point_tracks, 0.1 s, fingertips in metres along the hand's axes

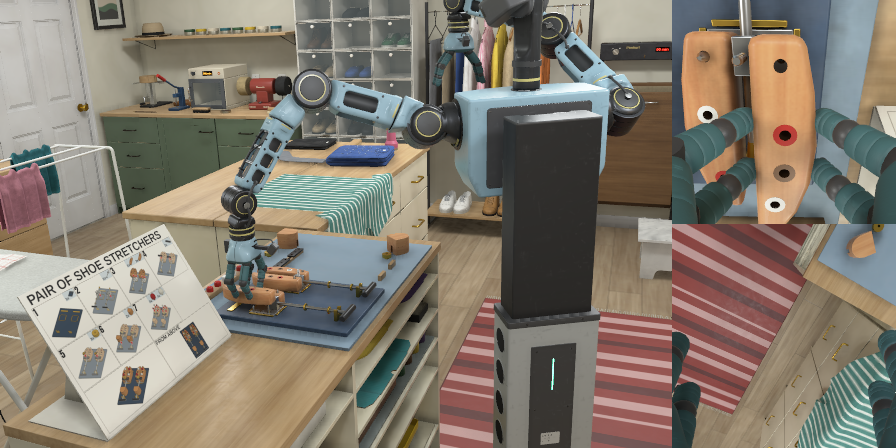R 357 -420 1979, 5 95 31, -99 8 -7, 112, tips 19 -66 131, 19 66 131, -19 66 131, -19 -66 131. L -212 157 1633, 5 95 31, -39 31 -87, 32, tips 19 24 130, 19 -24 130, -19 -24 130, -19 24 130. Base. Camera 1605, -5 -95 -31
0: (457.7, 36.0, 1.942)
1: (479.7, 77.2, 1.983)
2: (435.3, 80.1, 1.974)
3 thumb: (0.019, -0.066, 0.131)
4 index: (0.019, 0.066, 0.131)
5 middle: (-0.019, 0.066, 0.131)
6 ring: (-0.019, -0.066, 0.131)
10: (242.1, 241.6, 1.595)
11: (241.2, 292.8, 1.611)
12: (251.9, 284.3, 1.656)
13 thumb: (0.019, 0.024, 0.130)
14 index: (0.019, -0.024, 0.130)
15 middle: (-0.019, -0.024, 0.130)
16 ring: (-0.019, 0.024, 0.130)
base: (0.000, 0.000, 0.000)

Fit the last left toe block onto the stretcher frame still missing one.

0: (457.6, 36.1, 1.942)
1: (479.7, 77.2, 1.984)
2: (435.3, 80.1, 1.974)
10: (242.8, 245.8, 1.599)
11: (243.1, 295.6, 1.620)
12: (250.8, 289.5, 1.653)
13 thumb: (0.019, 0.012, 0.127)
14 index: (0.019, -0.004, 0.123)
15 middle: (-0.019, -0.004, 0.123)
16 ring: (-0.019, 0.004, 0.124)
